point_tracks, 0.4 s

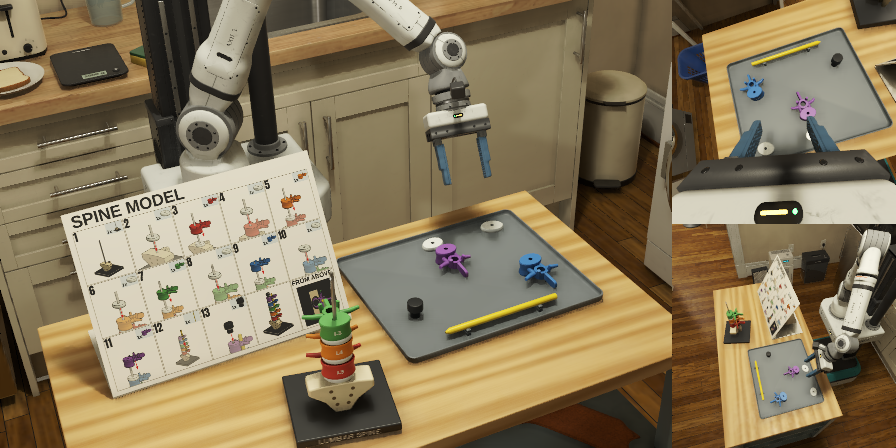R 238 -90 1765, 19 98 -2, -98 19 -10, 64. Base. Camera 1893, -6 -84 -54
0: (452.9, 109.2, 1.768)
1: (487.9, 169.5, 1.770)
2: (443.5, 178.1, 1.761)
base: (0.000, 0.000, 0.000)

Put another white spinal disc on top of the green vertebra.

0: (475.9, 126.1, 1.851)
1: (508.8, 183.9, 1.853)
2: (466.7, 191.7, 1.843)
